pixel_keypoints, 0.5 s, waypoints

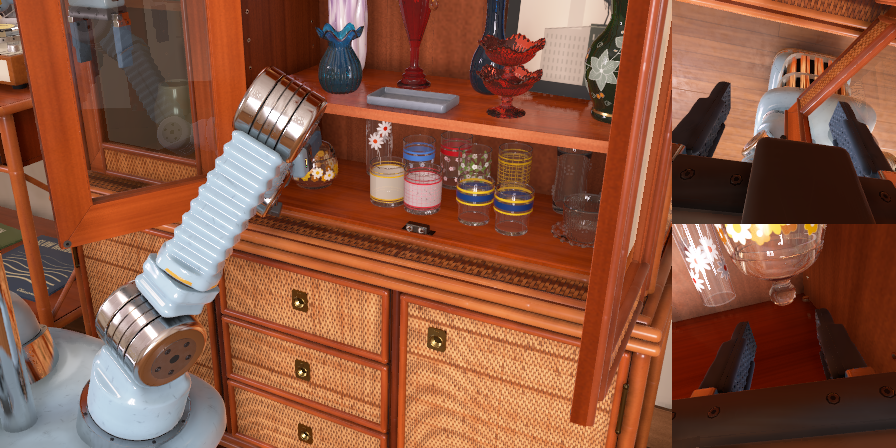R -68 -164 1460, 29 -48 83, -95 -6 30, 56. L -429 -308 1390, 1 91 41, 87 19 -46, 94. Camera 1190, -2 -91 -41

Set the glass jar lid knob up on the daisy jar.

R426412446470382454432381454 L260152500292255500247247500
